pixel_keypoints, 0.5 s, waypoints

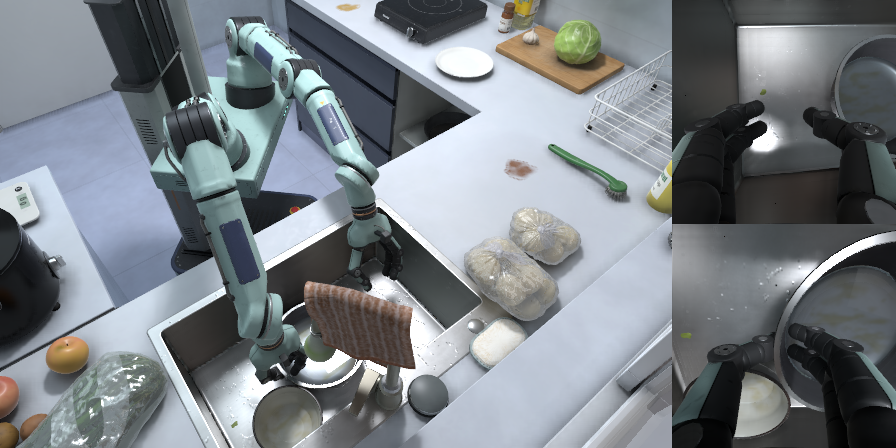R -121 343 1089, 8 61 79, 78 -53 33, 5, tips 0 -12 177, 15 15 178, -15 16 178. L 108 135 1176, 21 89 41, -81 39 -43, 49, tips 0 37 177, 15 -35 178, -15 -35 178. Camera 1741, -2 -65 -76

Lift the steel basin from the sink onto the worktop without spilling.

R457654529462690528467683526t500527484i500476490m500477490 L532516500529587499552568501t500500500i500500500m500500500
